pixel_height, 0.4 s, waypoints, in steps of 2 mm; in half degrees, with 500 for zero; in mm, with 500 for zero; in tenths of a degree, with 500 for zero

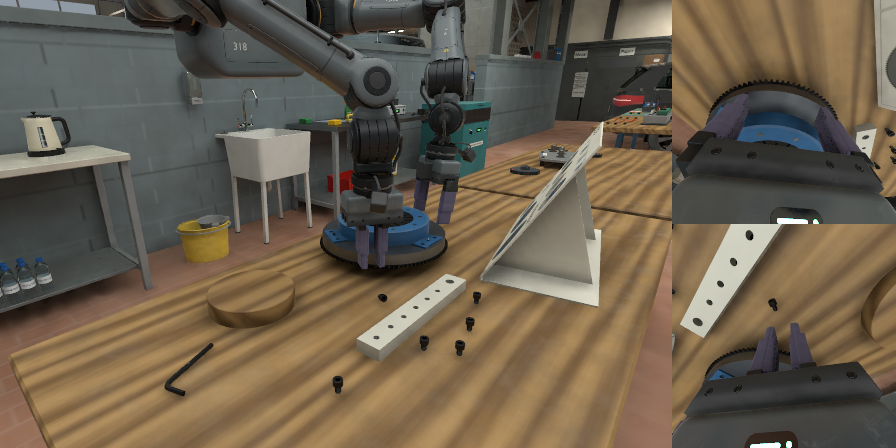R 55 288 629, 0 100 2, -98 0 -21, 20. L 211 277 855, -11 99 -4, 31 0 -95, 94. Base. Camera 1218, -1 33 94, 100 2 0

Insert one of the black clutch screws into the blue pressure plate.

R378277449498485500500 L430211471500501500500 B500500500
